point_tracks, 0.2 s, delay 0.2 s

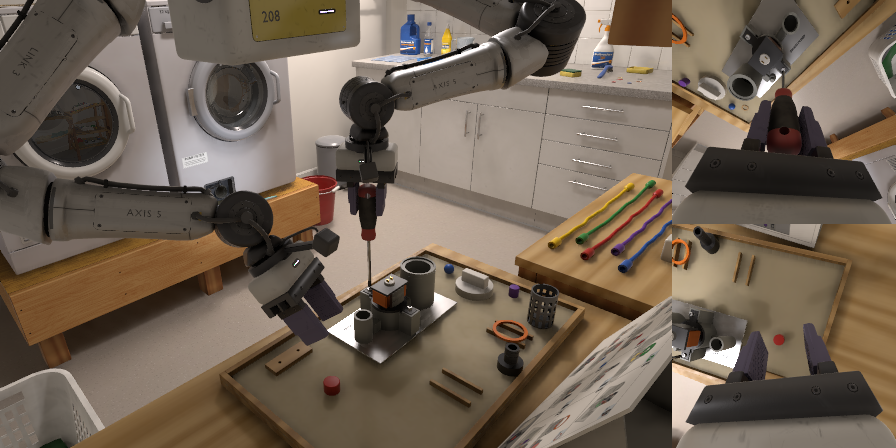R -21 132 666, 59 79 14, -35 42 -84, 46. L 54 -32 830, 4 90 43, -98 -6 21, 33. Base. Camera 570, -4 -90 -43
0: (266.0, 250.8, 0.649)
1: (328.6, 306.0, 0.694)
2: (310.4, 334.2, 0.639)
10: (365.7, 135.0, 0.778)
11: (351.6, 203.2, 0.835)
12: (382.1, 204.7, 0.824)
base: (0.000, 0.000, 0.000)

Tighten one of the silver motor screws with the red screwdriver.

0: (266.1, 250.9, 0.649)
1: (328.7, 306.1, 0.694)
2: (310.5, 334.3, 0.639)
10: (367.6, 135.0, 0.777)
11: (363.8, 205.6, 0.824)
12: (372.8, 202.4, 0.835)
